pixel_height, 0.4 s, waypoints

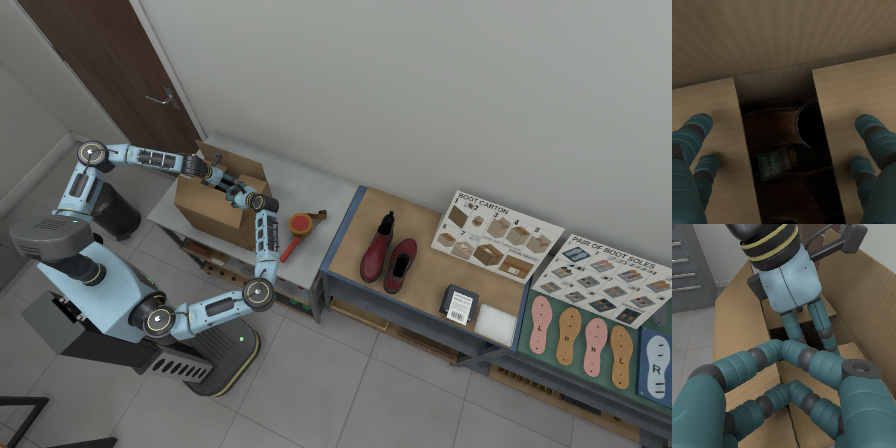R -395 1144 708, -70 49 53, 61 0 80, 0, tips 19 -6 128, 19 4 127, -19 8 128, -19 -1 124. L -468 1230 827, 23 91 35, 83 1 -55, 107, tips 19 62 131, 19 -62 131, -19 -62 131, -19 63 130. Base. Camera 1482, 0 89 45, 100 0 0

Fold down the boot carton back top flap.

R240195279500501499500t500498501i500502501m500500500r500491504 L224179250500500500499t500500500i500500500m500500501r500497501 B500500500
